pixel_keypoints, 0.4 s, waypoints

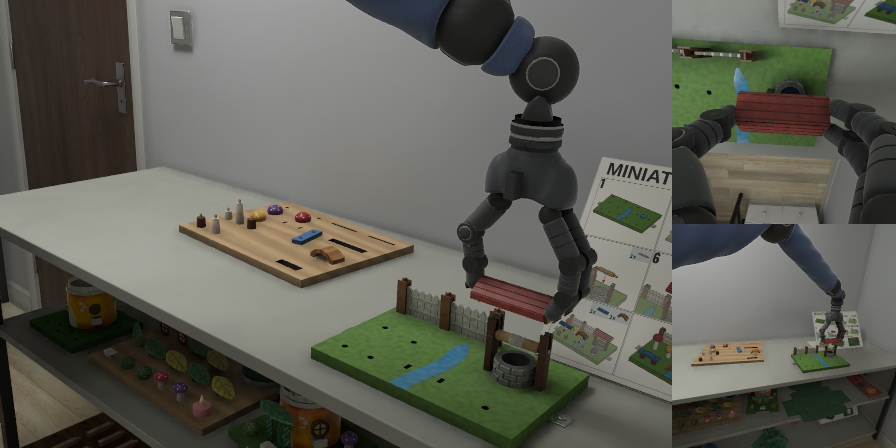R 225 79 885, -4 95 30, 74 23 -64, 94, tips 0 -60 177, 15 57 178, -15 57 178. Base. Camera 475, 2 -95 -30

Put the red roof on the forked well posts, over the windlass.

R695456489649581484722615494t500522499i500483499m500483499 B500500500
